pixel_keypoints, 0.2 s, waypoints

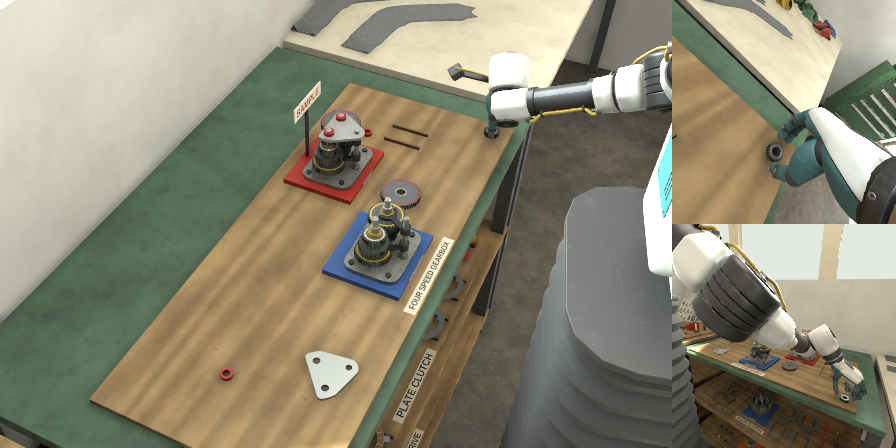R 338 -215 1686, -1 71 70, 28 -67 69, 39, tips 15 20 124, 23 74 125, 7 74 125, -10 40 66, -22 39 59. Camera 1074, 1 -71 -70

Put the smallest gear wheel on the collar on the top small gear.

R663286505652369504656342506t500500500i500500500m500500500r500500500l500500500
